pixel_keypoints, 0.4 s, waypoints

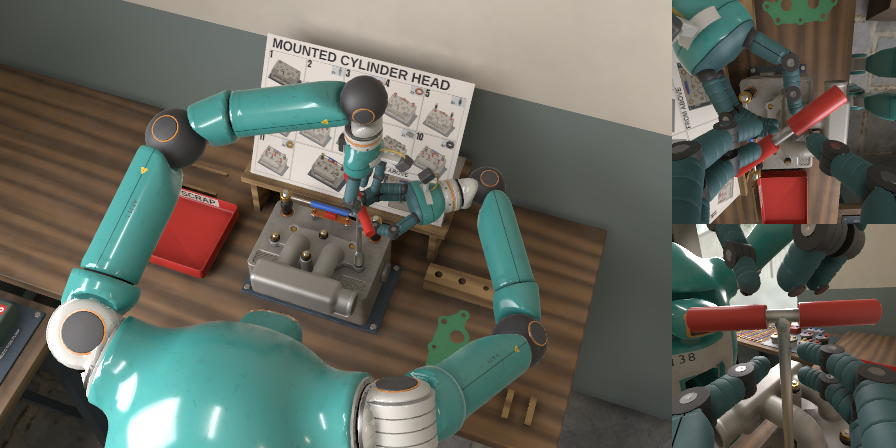R 50 -14 1524, -96 24 -14, -27 -78 56, 22, tips 0 -20 146, 12 19 147, -12 19 147. L 46 -52 1461, 2 57 82, -44 74 -50, 36, tips 0 27 146, 12 -26 146, -12 -26 147. Base. Camera 1531, -2 -58 -82

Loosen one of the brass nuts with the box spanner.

R589464500529499501523475499t500500500i500500500m500501500 L524394507511467512538453500t500500500i500500500m500500500 B500500500
